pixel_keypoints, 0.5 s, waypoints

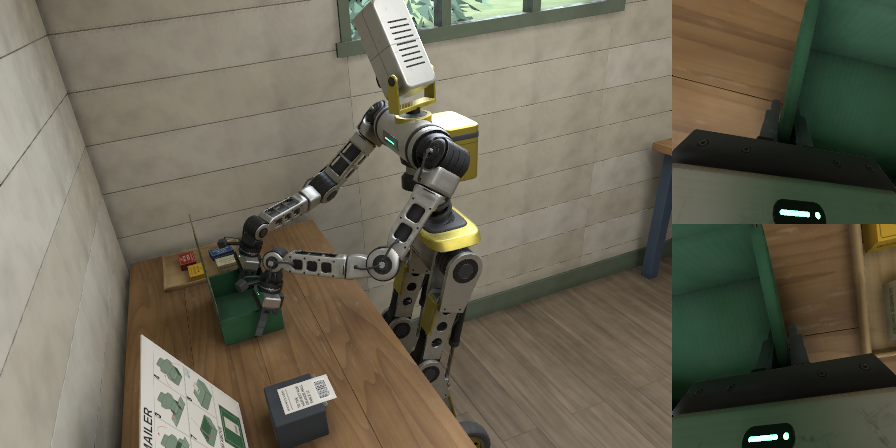R -310 194 1608, -33 88 35, -38 -46 80, 14. L -215 290 1399, -27 93 23, -35 -32 88, 14. Base. Camera 892, -10 -89 -45

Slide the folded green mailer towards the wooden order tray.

R409540498401596493398581503 L430595498416647503421662490 B500500500
